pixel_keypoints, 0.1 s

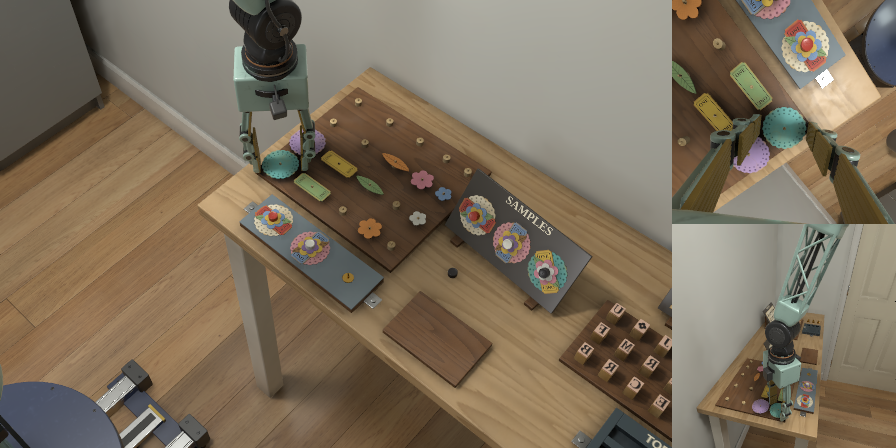R -104 -124 1497, 1 58 81, -100 5 -2, 75. Base. Camera 1185, -1 -58 -81

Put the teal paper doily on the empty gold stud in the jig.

R439332500466398500421401500 B500500500
